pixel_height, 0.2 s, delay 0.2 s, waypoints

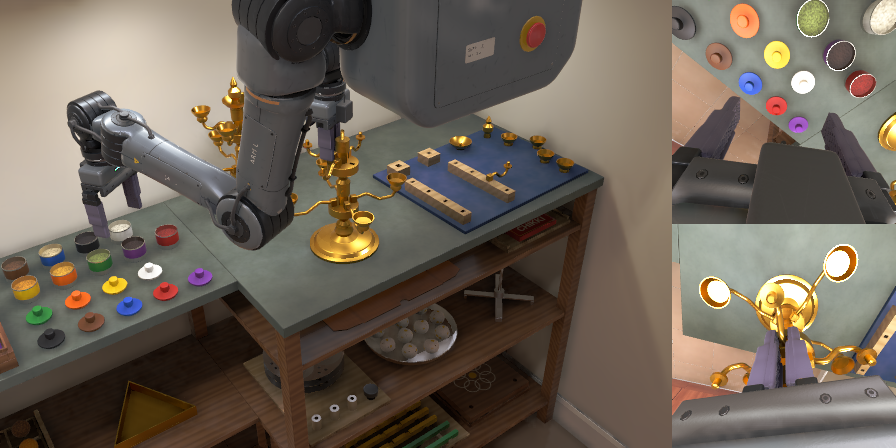R -36 682 1278, -2 100 0, 47 1 88, 11. L -436 728 1135, 0 100 0, 36 0 93, 94. Base. Camera 898, -2 56 83, 100 3 0

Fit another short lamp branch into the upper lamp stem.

R330154213500500498489 L118215170500501500500 B500500500
